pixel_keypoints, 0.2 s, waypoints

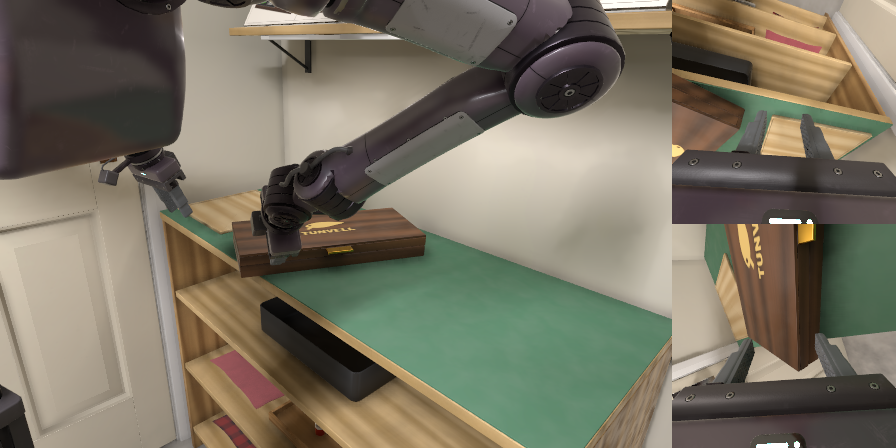R -113 25 830, -24 31 92, 18 94 -27, 72. L -327 -34 963, 25 73 63, -79 -23 57, 40. Base. Camera 1202, 1 -93 -36

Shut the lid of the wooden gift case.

R448460447 L314404500 B500500500
